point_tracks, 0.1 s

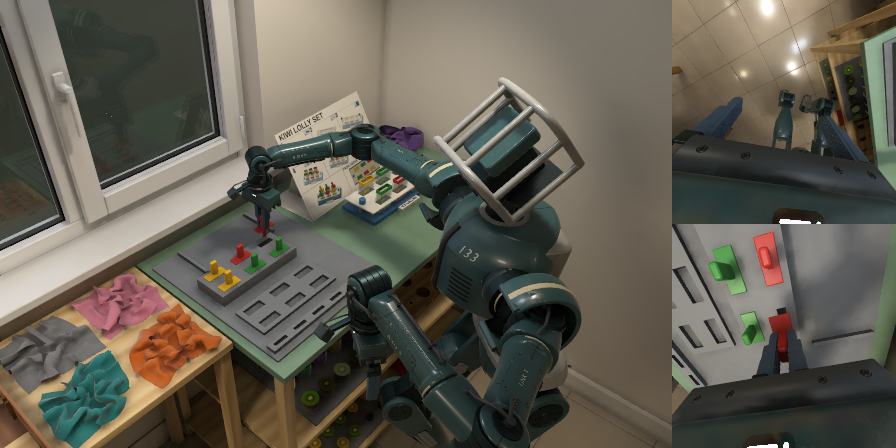R -210 -4 1699, -1 80 60, -76 -40 52, 11. L 55 272 1115, -1 80 60, -17 -59 79, 110. Base. Camera 1136, 0 -80 -60
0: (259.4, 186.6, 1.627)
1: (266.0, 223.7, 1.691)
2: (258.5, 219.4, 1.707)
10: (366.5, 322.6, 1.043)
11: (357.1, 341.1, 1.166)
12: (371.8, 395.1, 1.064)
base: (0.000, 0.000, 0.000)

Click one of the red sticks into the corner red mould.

0: (261.9, 185.0, 1.633)
1: (267.0, 221.2, 1.700)
2: (262.2, 218.5, 1.710)
10: (366.6, 322.4, 1.043)
11: (357.2, 340.9, 1.166)
12: (371.9, 394.8, 1.064)
base: (0.003, 0.001, 0.010)
